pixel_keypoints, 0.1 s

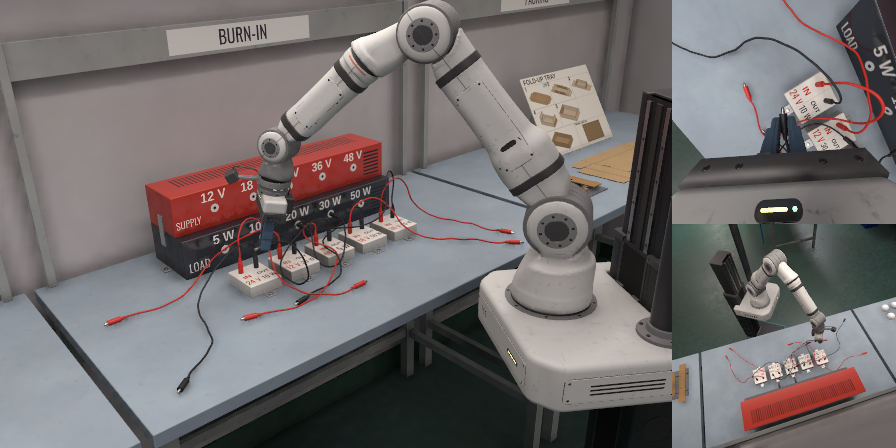R -152 40 1384, -17 90 41, -23 -44 87, 10. Base. Camera 708, -4 -92 -39

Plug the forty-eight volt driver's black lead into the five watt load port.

R427440516418515524420508517 B500500500
